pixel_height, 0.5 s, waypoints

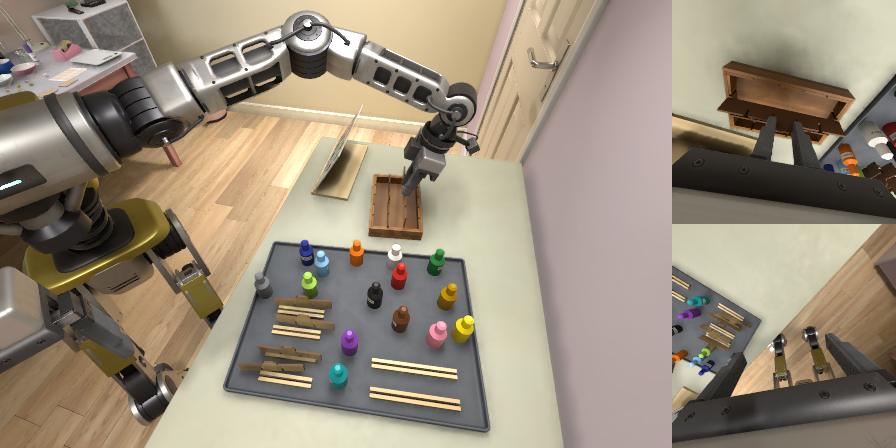R -268 293 69, 0 100 0, -79 0 -62, 110. L 146 480 530, -30 95 4, -13 0 -99, 23. Base. Camera 560, -3 75 66, 100 4 0

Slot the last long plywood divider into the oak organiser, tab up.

R049387267 L406188070501501499477 B500500500
